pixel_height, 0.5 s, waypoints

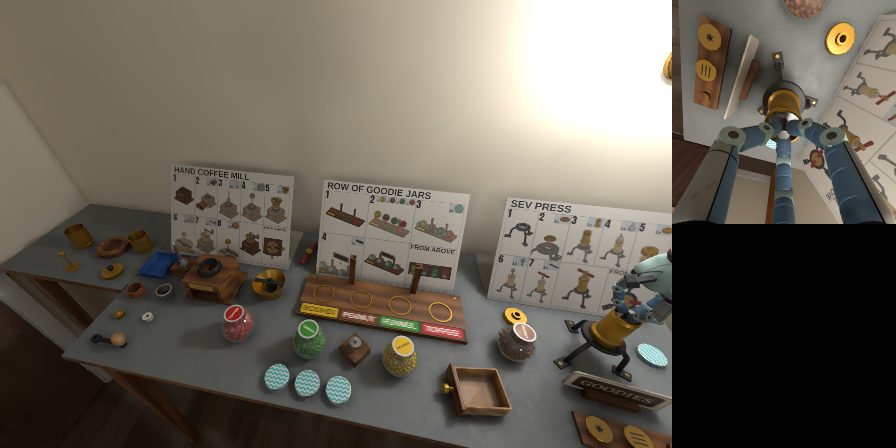R 625 524 342, 0 100 -1, 37 1 93, 8, tips 0 -12 146, 10 6 146, -12 6 146. Base. Camera 707, 0 64 77, 100 0 0

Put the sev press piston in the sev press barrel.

R631311182500500500507t500497500i503502500m497501500 B500500500
